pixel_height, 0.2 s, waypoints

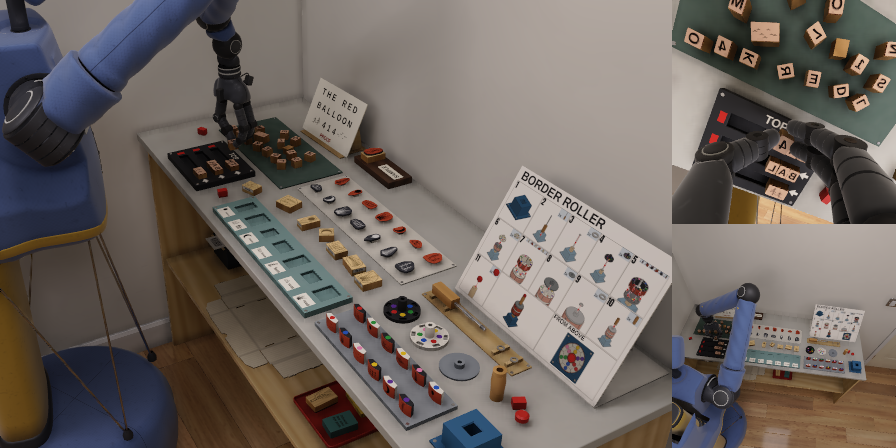R -278 990 2089, 2 100 -1, 78 -2 -62, 10, tips 0 -17 175, 15 13 176, -15 19 178. Base. Camera 1065, 0 52 85, 100 0 0

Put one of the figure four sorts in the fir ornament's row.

R212140074499495501490t500503499i500500500m500493498 B500500500
